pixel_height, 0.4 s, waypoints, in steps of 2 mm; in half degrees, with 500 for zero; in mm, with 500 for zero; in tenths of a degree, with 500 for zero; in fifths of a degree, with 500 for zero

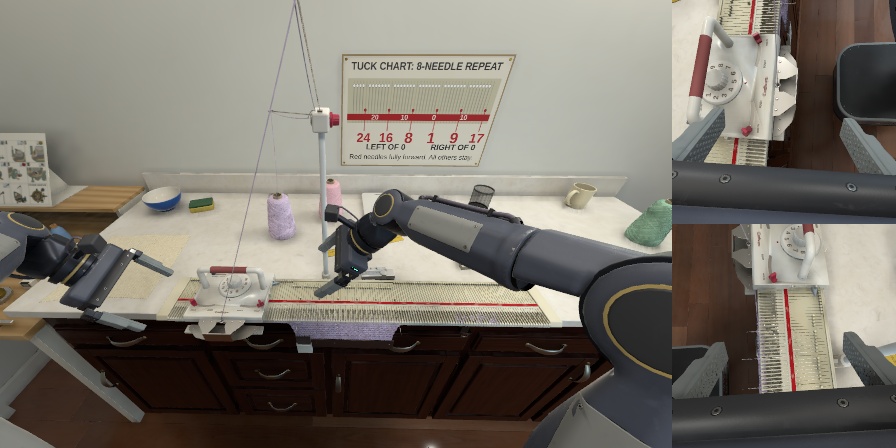R -30 417 412, -62 77 16, 2 -18 98, 110. L -377 430 343, 58 80 16, -1 20 -98, 110. Base. Head 0 35. Camera 1527, 0 58 81, 100 0 0

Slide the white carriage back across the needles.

R340272553500500500500 L152296549500500500500 B500500500
